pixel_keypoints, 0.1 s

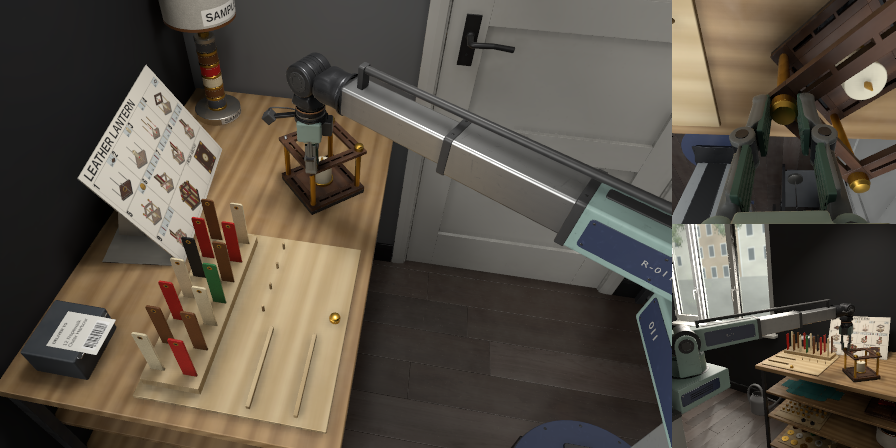R -55 -142 1159, -1 68 74, 10 -73 67, 21. Base. Camera 917, 1 -68 -74

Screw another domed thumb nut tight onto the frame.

R474344500470412505481403495 B500500500
